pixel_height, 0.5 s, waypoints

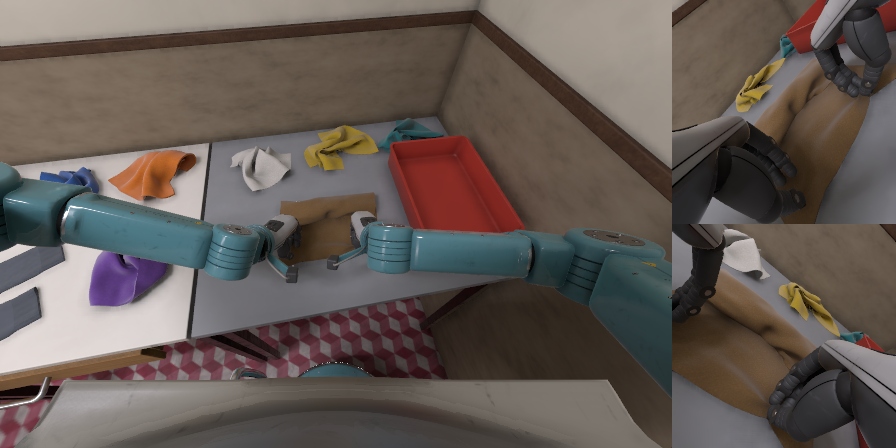R 50 541 291, -6 100 2, -5 -3 100, 0, tips 16 42 122, 21 55 124, 4 55 124. L -101 532 274, 7 100 2, -23 4 -97, 16, tips 15 -31 125, 21 -62 126, 4 -63 126. Base. Head 0 57. Camera 555, 0 84 54, 100 0 0

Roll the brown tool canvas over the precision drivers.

R356243014500500500501t500503499i500498499m500500500 L292250017500500500506t500502500i500498500m500497500 B500500500
